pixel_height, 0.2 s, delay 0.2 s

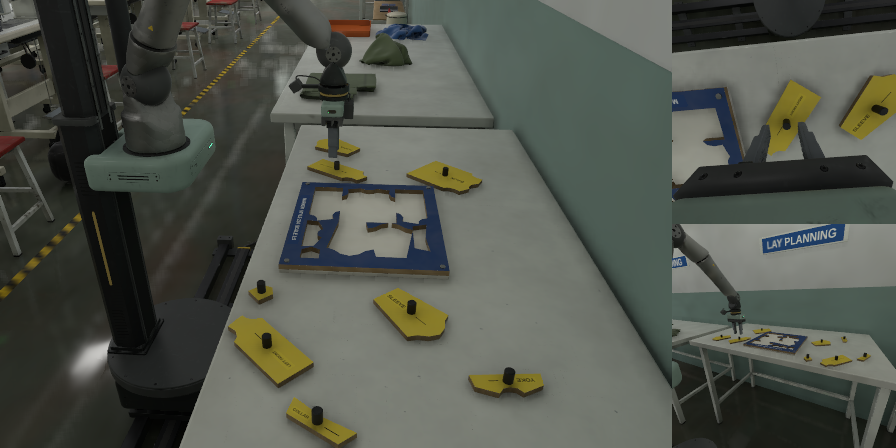R -5 476 1202, -1 100 0, 7 0 100, 39. Base. Camera 541, 0 49 87, 100 0 0

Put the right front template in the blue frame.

R334148063500500499500 B500500500
